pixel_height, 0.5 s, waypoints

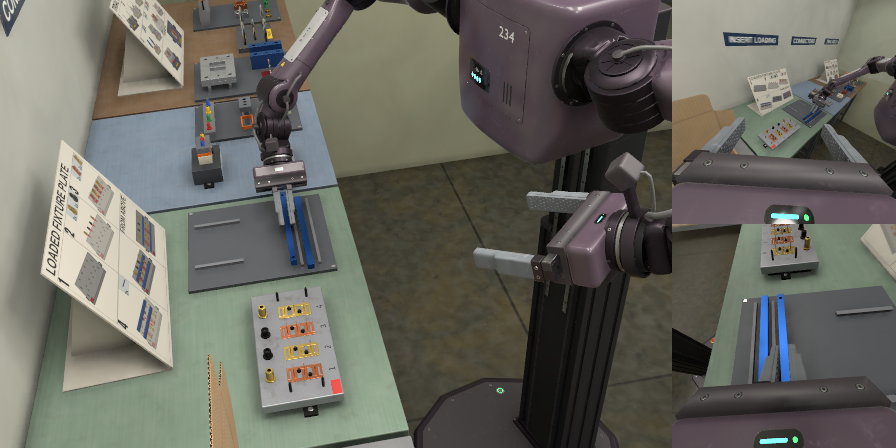R -173 960 1296, 11 68 -73, -99 0 -15, 12. L 162 533 678, -74 29 61, 63 -3 78, 110. Base. Camera 991, -4 60 80, 100 7 0

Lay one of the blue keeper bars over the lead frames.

R282218090500500500488 L513228459500500500500
